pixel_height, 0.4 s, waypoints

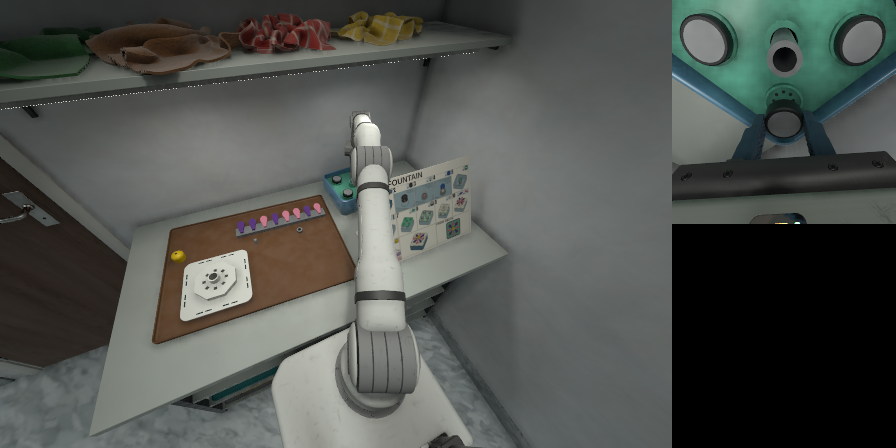R 98 596 892, 4 98 17, -97 0 23, 41. Base. Camera 707, 0 74 67, 100 0 0

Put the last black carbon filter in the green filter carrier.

R356167105500500500498 B500500500
